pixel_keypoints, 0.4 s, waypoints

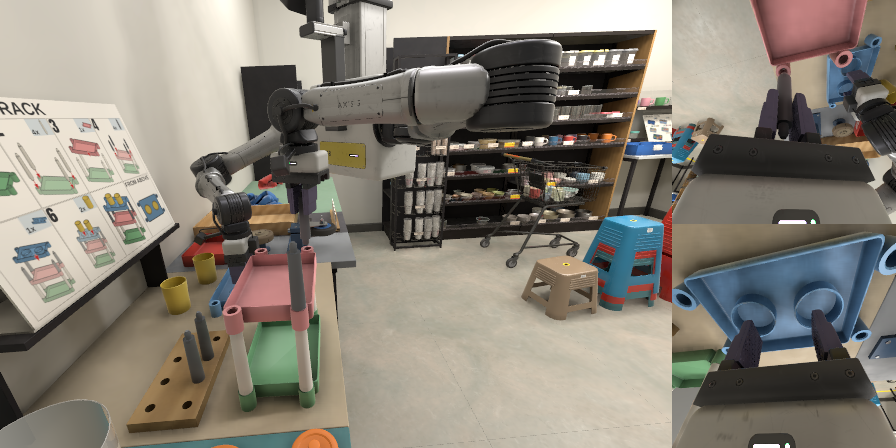R -243 125 799, 4 94 33, -6 -33 94, 63. L -63 -35 591, 4 94 34, -93 -9 36, 17. Base. Camera 1280, -4 -94 -33

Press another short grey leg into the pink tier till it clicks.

R400506500 L464397515462489510475490516 B500500500
